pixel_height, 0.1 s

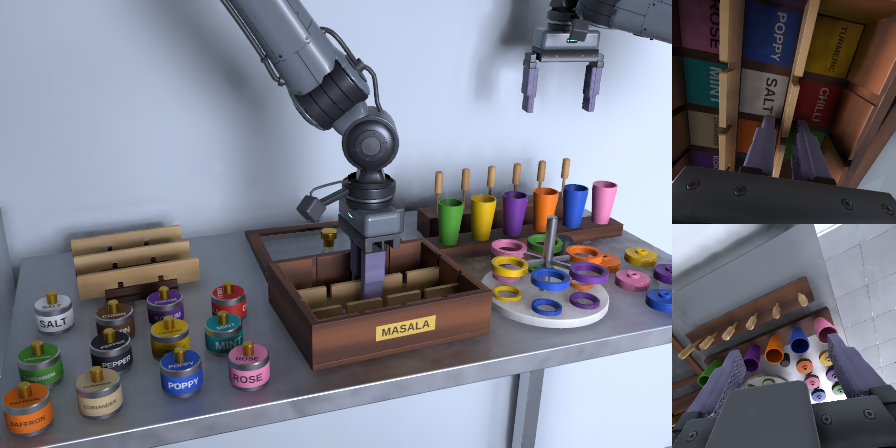R 376 262 1198, 0 100 0, 100 0 8, 94. L 44 444 877, 0 100 0, -36 0 93, 22. Base. Camera 479, 0 37 93, 100 0 0

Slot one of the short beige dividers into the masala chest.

R557103217 L366280043500500500500 B500500500
